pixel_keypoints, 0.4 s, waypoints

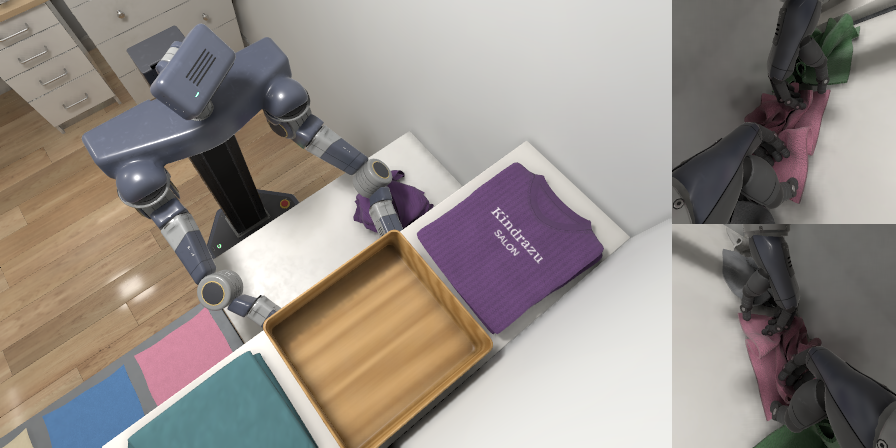R 78 390 1202, 1 37 93, 100 6 -3, 31, tips 15 25 123, 21 72 125, 4 71 125, -12 69 122, -28 71 109. L 179 307 1240, 1 37 93, -1 -93 37, 32, tips 15 -24 124, 21 -70 125, 4 -72 125, -12 -70 122, -28 -72 109. Base. Camera 1286, 0 -37 -93

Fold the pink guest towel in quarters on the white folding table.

R528691502519695502532697502t501512497i500492499m500496499r500496500l500495500 L563640502557641500558658505t501483495i500510498m500506499r500505500l500505500 B500500500
